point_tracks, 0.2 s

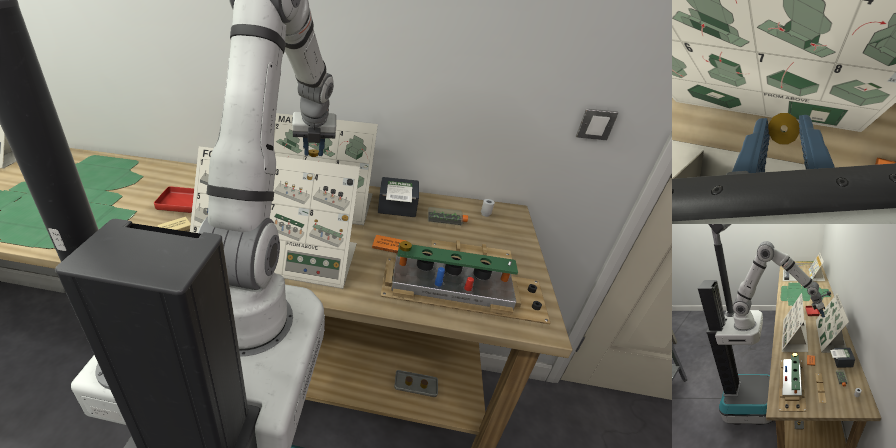R -62 -204 1180, -6 54 84, 100 3 6, 29. Base. Camera 734, 3 -82 -57
0: (313.6, 117.4, 1.079)
1: (304.1, 149.4, 1.179)
2: (321.5, 150.0, 1.181)
base: (0.000, 0.000, 0.000)

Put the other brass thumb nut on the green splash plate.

0: (334.4, 122.5, 1.061)
1: (328.9, 154.6, 1.162)
2: (336.2, 155.0, 1.162)
